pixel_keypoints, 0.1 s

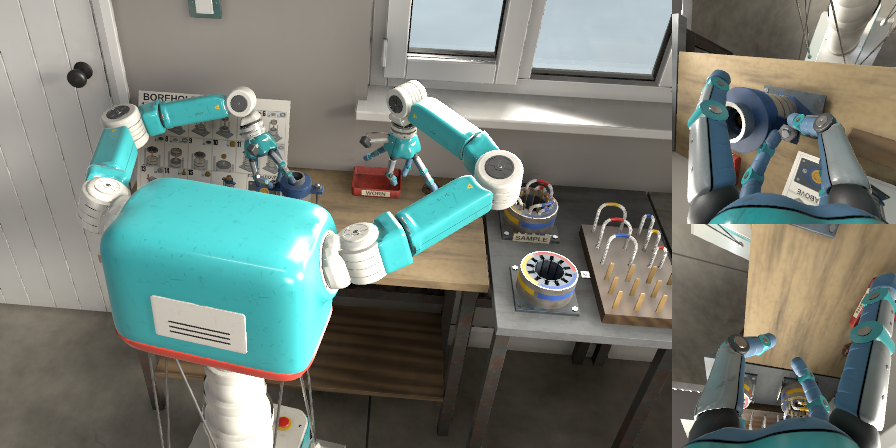R 152 -115 1702, -2 76 65, 61 -51 61, 28, tips 0 -21 124, 96 0 109, 0 21 123, -96 0 108. L -155 -106 1777, 35 89 28, -69 45 -57, 13, tips 0 14 123, 75 0 122, 0 -12 122, -75 0 122. Camera 1247, 2 -76 -65

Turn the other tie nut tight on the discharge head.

R566365500557434501566422499i500500500m500500500r500500500 L419370501431441500443430503t500504499i506500497m500495500r494500497
